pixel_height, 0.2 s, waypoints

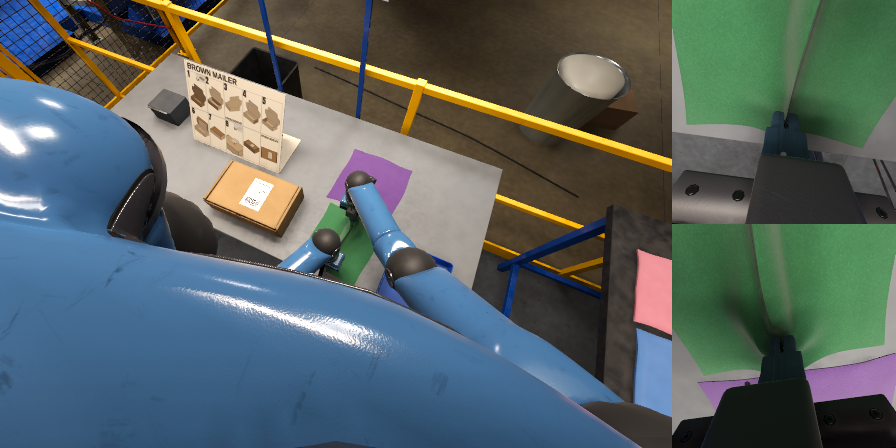R 65 865 402, 0 100 0, -90 0 44, 2. L -26 864 224, 0 100 0, 90 0 -45, 2. Base. Camera 896, 0 92 40, 100 0 0

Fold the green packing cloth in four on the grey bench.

R353214050500500501498 L327262051500499501498 B500500500
